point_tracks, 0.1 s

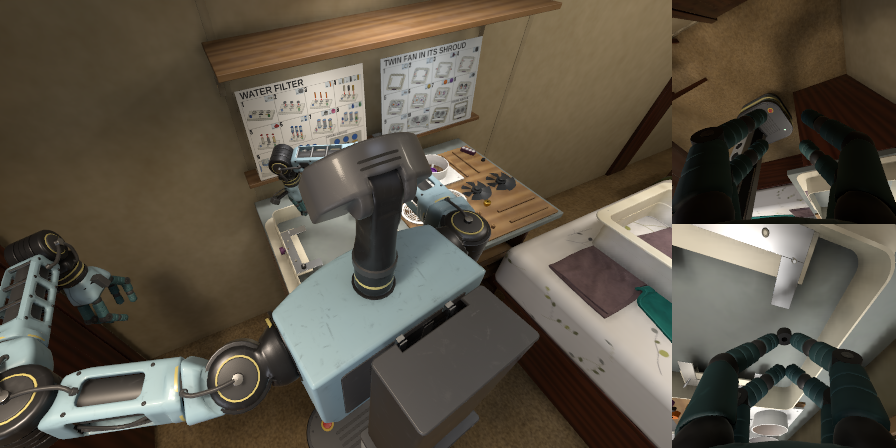R -99 -56 1061, 24 56 79, -63 -53 56, 10, tips 18 -12 131, 19 14 131, -19 9 129, -19 -6 129. L -516 201 755, 23 67 70, -4 -72 70, 33, tips 18 25 131, 19 -25 131, -19 -25 131, -19 25 131. Base. Camera 828, -6 -69 -72
0: (293.4, 182.7, 0.966)
1: (308.2, 208.5, 1.053)
2: (303.1, 204.0, 1.070)
3: (0.018, -0.012, 0.131)
4: (0.019, 0.014, 0.131)
5: (-0.019, 0.009, 0.129)
6: (-0.019, -0.006, 0.129)
10: (79.2, 279.6, 0.670)
11: (124.2, 297.3, 0.773)
12: (114.5, 317.3, 0.736)
13: (0.018, 0.025, 0.131)
14: (0.019, -0.025, 0.131)
15: (-0.019, -0.025, 0.131)
16: (-0.019, 0.025, 0.131)
base: (0.000, 0.000, 0.000)

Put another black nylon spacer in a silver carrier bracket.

0: (292.3, 183.0, 0.965)
1: (306.5, 208.0, 1.055)
2: (303.0, 205.0, 1.066)
3: (0.018, -0.007, 0.129)
4: (0.019, 0.004, 0.128)
5: (-0.019, 0.007, 0.129)
6: (-0.019, -0.004, 0.128)
10: (77.6, 280.9, 0.670)
11: (123.0, 298.4, 0.773)
12: (113.3, 318.3, 0.736)
base: (-0.001, 0.026, 0.062)
